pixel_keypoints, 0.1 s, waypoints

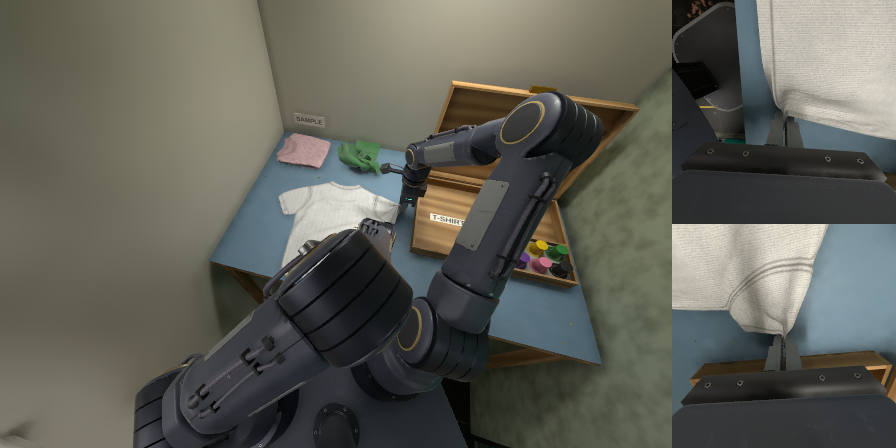R 225 -59 839, 0 54 84, 27 -81 52, 4. L 82 148 713, 0 54 84, 26 -81 52, 3. Base. Head -15 57. Camera 705, 0 -54 -84

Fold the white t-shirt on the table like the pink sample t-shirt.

R575434493566473497566468491 L532549497528572495527580501 B500500500 E501500
